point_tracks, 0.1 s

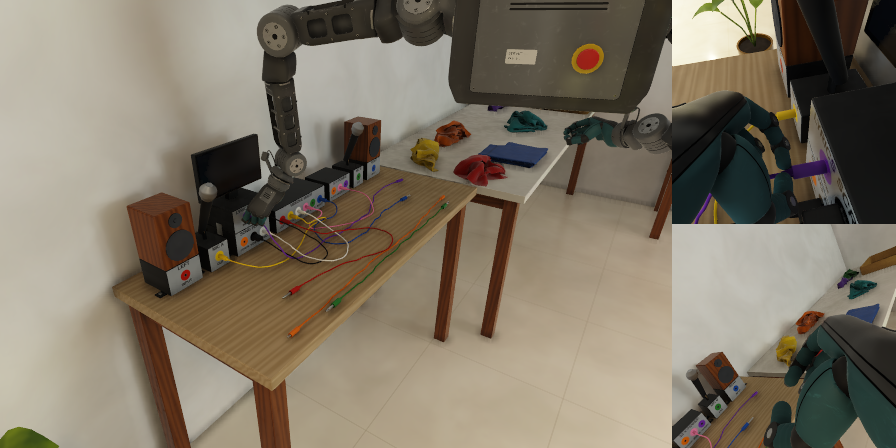R 615 -235 1218, -80 22 56, 37 -56 74, 9, tips 18 30 106, 18 64 108, 7 43 75, -10 40 66. L -244 -6 1354, -28 62 74, 47 -58 66, 0, tips 16 -36 107, 22 -53 107, 6 -45 63, -10 -43 56. Base. Camera 726, -1 -89 -46
0: (612.1, 120.9, 1.151)
1: (561.5, 138.5, 1.208)
2: (561.4, 134.1, 1.229)
3: (0.018, 0.030, 0.106)
4: (0.018, 0.064, 0.108)
5: (0.007, 0.043, 0.075)
6: (-0.010, 0.040, 0.066)
10: (260.0, 194.5, 1.265)
11: (256.0, 219.0, 1.360)
12: (252.0, 222.8, 1.347)
13: (0.016, -0.036, 0.107)
14: (0.022, -0.053, 0.107)
15: (0.006, -0.045, 0.063)
16: (-0.010, -0.043, 0.056)
base: (0.000, 0.000, 0.000)

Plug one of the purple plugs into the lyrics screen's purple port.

0: (610.1, 120.7, 1.154)
1: (559.7, 138.2, 1.210)
2: (559.6, 133.7, 1.232)
4: (0.017, 0.064, 0.108)
10: (254.1, 189.0, 1.278)
11: (250.1, 213.1, 1.374)
12: (246.1, 216.8, 1.361)
13: (0.019, -0.045, 0.102)
14: (0.021, -0.045, 0.103)
15: (0.006, -0.045, 0.064)
16: (-0.010, -0.043, 0.055)
